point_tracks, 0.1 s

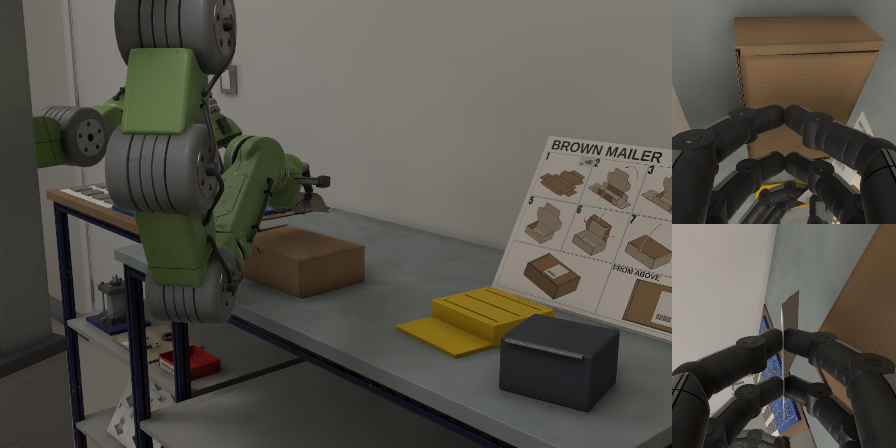R -69 -57 1515, 22 15 96, -8 99 -14, 0, tips 18 -6 146, 18 6 146, -18 5 146, -18 -7 146. L -181 -66 1573, 43 90 5, 70 -36 61, 0, tips 19 6 145, 18 -7 146, -18 -6 146, -18 7 146. Base. Camera 462, -1 -97 -23
0: (278.3, 178.3, 1.399)
1: (297.8, 186.4, 1.516)
2: (296.8, 197.1, 1.513)
3: (0.018, -0.006, 0.146)
4: (0.018, 0.006, 0.146)
5: (-0.018, 0.005, 0.146)
6: (-0.018, -0.007, 0.146)
10: (212.8, 131.1, 1.568)
11: (244.1, 186.5, 1.580)
12: (236.0, 190.0, 1.567)
13: (0.019, 0.006, 0.145)
14: (0.018, -0.007, 0.146)
15: (-0.018, -0.006, 0.146)
16: (-0.018, 0.007, 0.146)
base: (0.000, 0.000, 0.000)

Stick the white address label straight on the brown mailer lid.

0: (278.6, 178.2, 1.397)
1: (298.0, 186.2, 1.514)
2: (297.0, 196.9, 1.511)
3: (0.018, 0.004, 0.141)
4: (0.018, -0.007, 0.141)
5: (-0.018, -0.006, 0.140)
6: (-0.018, 0.004, 0.141)
10: (213.0, 130.7, 1.565)
11: (244.3, 186.2, 1.578)
12: (236.2, 189.8, 1.565)
13: (0.019, 0.004, 0.144)
14: (0.018, -0.003, 0.144)
15: (-0.018, -0.002, 0.144)
16: (-0.018, 0.004, 0.144)
base: (0.015, 0.028, 0.025)
